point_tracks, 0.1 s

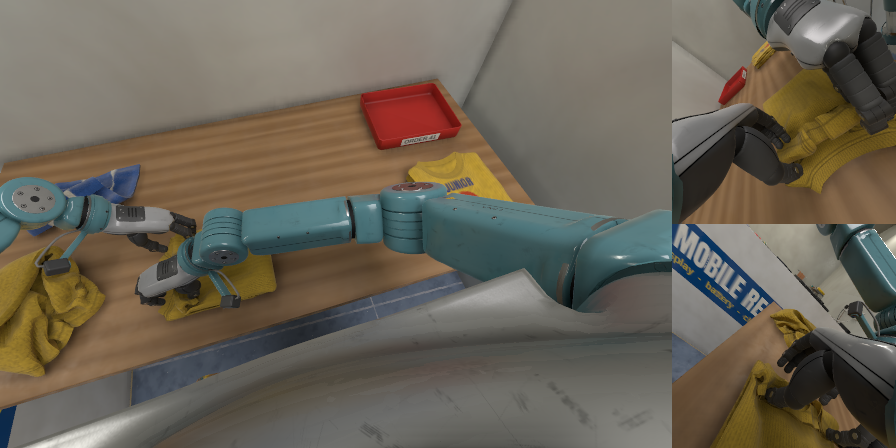R -309 139 522, -25 51 82, -94 7 -33, 37, tips 15 21 124, 21 73 125, 4 73 125. L -342 41 576, 0 48 88, -92 35 -19, 37, tips 15 -21 124, 21 -73 125, 4 -73 125. Base. Head -18 61. Camera 565, 0 -48 -88
0: (157.2, 272.6, 0.424)
1: (191.4, 292.9, 0.532)
2: (158.0, 297.4, 0.513)
3: (0.015, 0.021, 0.124)
4: (0.021, 0.073, 0.125)
5: (0.004, 0.073, 0.125)
10: (138.0, 213.6, 0.470)
11: (160.4, 247.2, 0.570)
12: (187.9, 237.7, 0.581)
13: (0.015, -0.021, 0.124)
14: (0.021, -0.073, 0.125)
15: (0.004, -0.073, 0.125)
base: (0.000, 0.000, 0.000)
head: (-0.317, 1.072)

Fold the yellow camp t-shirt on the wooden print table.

0: (156.3, 272.9, 0.423)
1: (190.5, 293.1, 0.531)
2: (157.3, 297.6, 0.512)
3: (0.015, 0.021, 0.125)
4: (0.021, 0.072, 0.125)
5: (0.004, 0.072, 0.125)
10: (137.1, 214.3, 0.471)
11: (159.5, 247.9, 0.571)
12: (187.1, 238.3, 0.581)
14: (0.021, -0.072, 0.125)
